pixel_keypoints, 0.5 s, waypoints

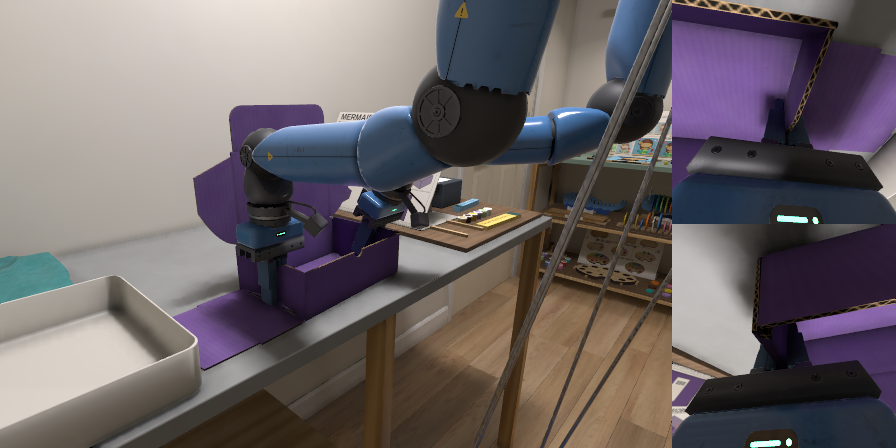R 54 44 827, -33 79 52, -67 20 -72, 14. L -101 113 670, 0 96 28, -70 20 -68, 7. Base. Camera 311, 0 -96 -28

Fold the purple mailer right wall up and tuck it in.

R546467510529537508520542514 L434503502432612504442606498 B500500501
